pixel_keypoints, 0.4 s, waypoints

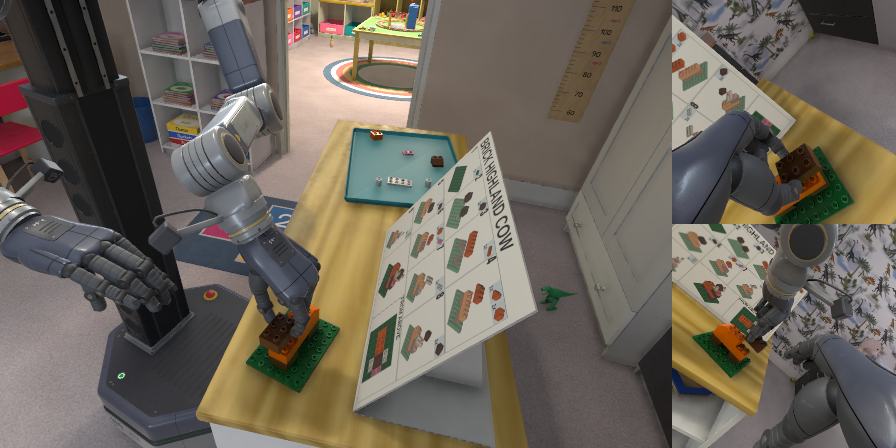R -262 92 490, 37 82 45, 91 -22 -34, 96, tips 15 -12 123, 21 106 124, 4 106 125, -13 107 122, -28 104 102. L -73 137 534, -5 80 60, -86 -35 38, 15, tips 16 -26 124, 16 -66 125, 7 -45 62, -10 -42 56, -22 -42 51. Base. Camera 1311, 6 -79 -61

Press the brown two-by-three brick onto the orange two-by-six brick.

R233490500265615501330595500i500500500r500500500 L443558513440647506451657517t502481495i503518494m500500500r500500501l501500500 B500500500
